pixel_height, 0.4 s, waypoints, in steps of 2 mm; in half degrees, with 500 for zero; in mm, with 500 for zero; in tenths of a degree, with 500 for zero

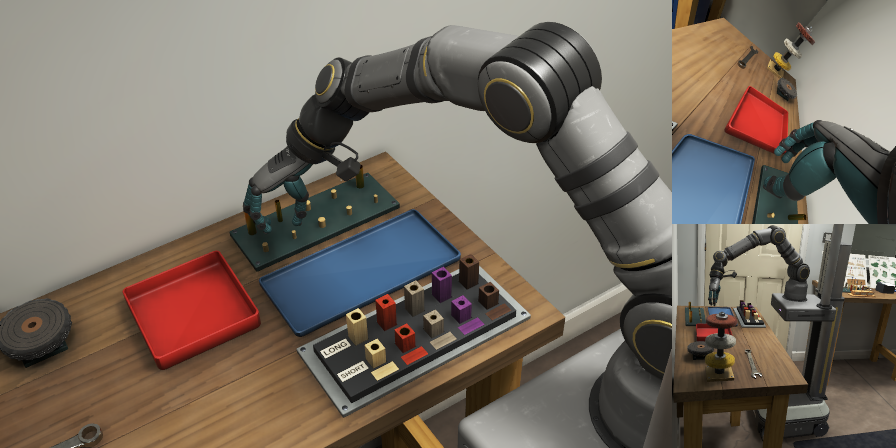R -137 743 844, 0 100 0, -100 0 -8, 28, tips 12 19 104, 20 59 106, 5 60 105. Base. Camera 1673, -6 67 74, 100 8 0

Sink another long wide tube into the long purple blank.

R246191459501547500501t500499500i500500500m500500500 B500500500
